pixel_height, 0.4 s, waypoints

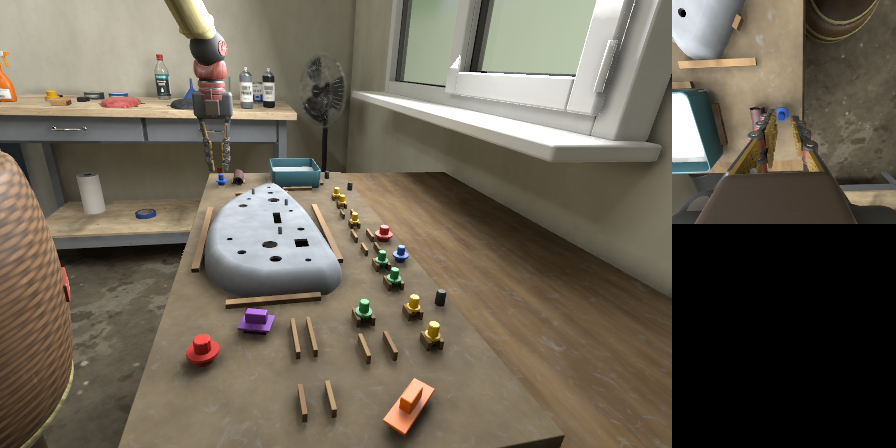R -301 249 970, 1 100 0, -98 1 -22, 23. Base. Camera 326, 2 39 92, 100 -5 0

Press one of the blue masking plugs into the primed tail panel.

R219165070 B500500500
